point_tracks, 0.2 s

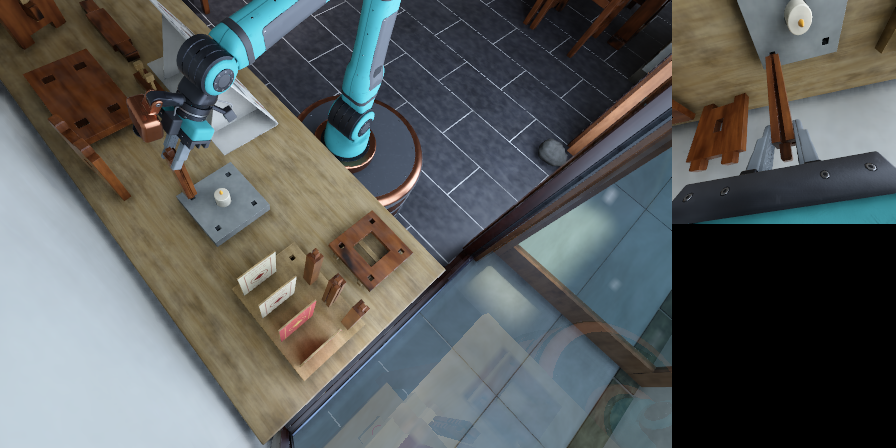R -353 -141 799, -52 67 52, 68 70 -23, 26. Camera 919, 12 -41 -90
0: (189.0, 111.5, 0.737)
1: (165.3, 150.9, 0.804)
2: (177.4, 164.8, 0.794)

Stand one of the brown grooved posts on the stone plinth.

0: (189.7, 114.0, 0.744)
1: (169.5, 156.7, 0.809)
2: (174.8, 162.8, 0.804)
